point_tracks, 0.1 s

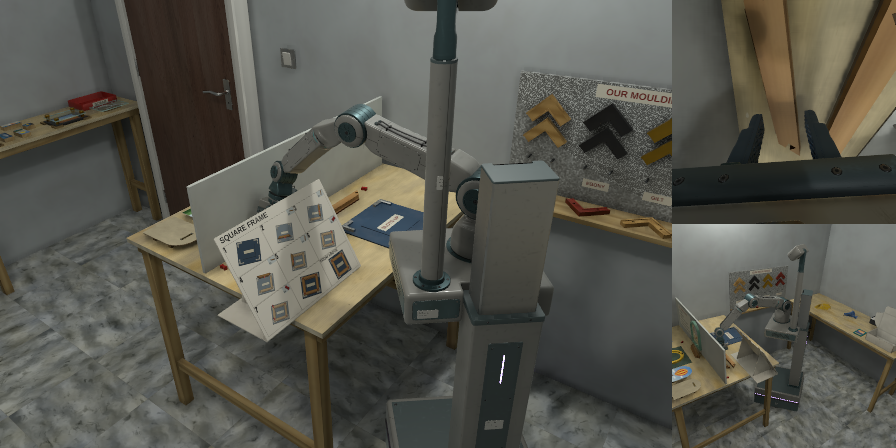R -216 42 1814, -23 92 32, 89 34 -31, 42. Base. Camera 972, -4 -87 -50
0: (276.7, 201.8, 1.776)
1: (261.3, 232.5, 1.824)
2: (277.5, 239.0, 1.804)
base: (0.000, 0.000, 0.000)

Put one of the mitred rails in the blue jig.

0: (276.5, 207.0, 1.787)
1: (261.1, 237.4, 1.835)
2: (277.2, 243.9, 1.815)
